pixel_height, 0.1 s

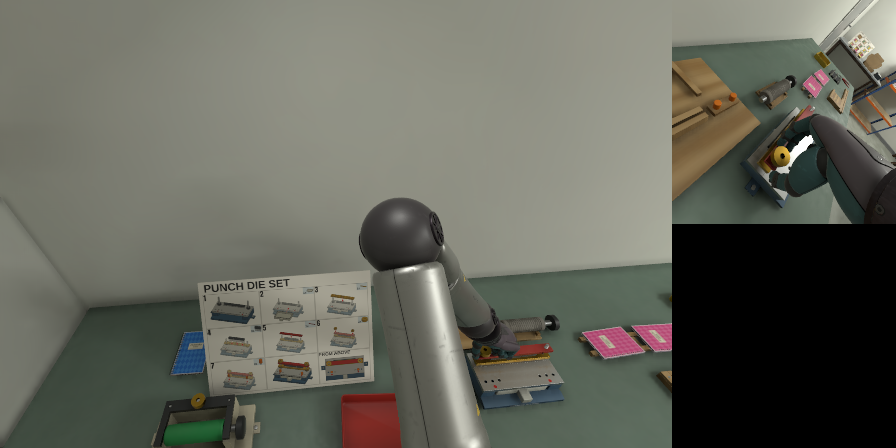R 374 742 441, -1 100 -2, 93 1 36, 36, tips 15 21 125, 23 73 126, 6 72 125, -10 41 63, -22 40 56. Base. Camera 845, 0 61 79, 100 0 0

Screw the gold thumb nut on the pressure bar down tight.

R483349105502440500499t500500500i500499500m499500500r500500502l500500502 B500500500
